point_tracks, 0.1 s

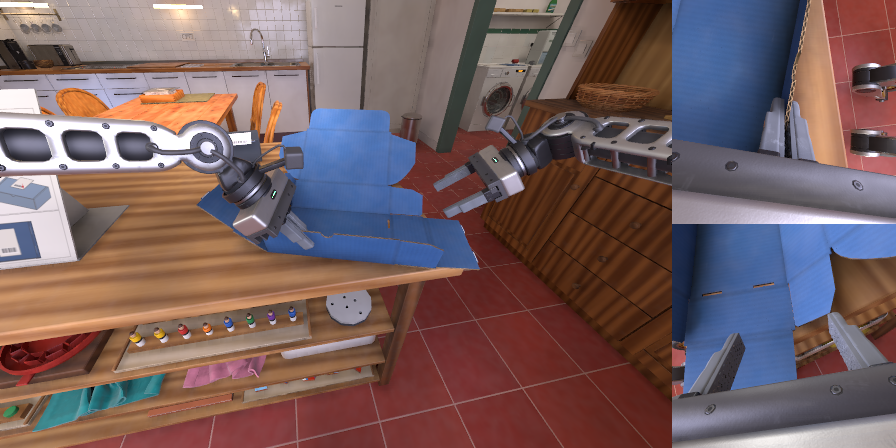R 232 -57 509, -75 44 49, 10 -66 74, 85. L -52 28 425, 56 61 56, -14 74 -66, 3. Base. Head 0 38. Camera 333, 0 -79 -61
0: (506.4, 164.3, 0.450)
1: (450.8, 211.7, 0.469)
2: (438.7, 182.9, 0.548)
10: (255.2, 193.1, 0.357)
11: (304.3, 244.1, 0.417)
12: (307.0, 234.1, 0.432)
base: (0.000, 0.000, 0.000)
head: (0.000, 0.662)

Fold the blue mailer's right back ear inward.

0: (492.4, 176.8, 0.501)
1: (440.3, 215.0, 0.514)
2: (431.4, 189.7, 0.595)
10: (256.0, 195.0, 0.360)
11: (304.7, 245.0, 0.421)
12: (307.2, 236.3, 0.434)
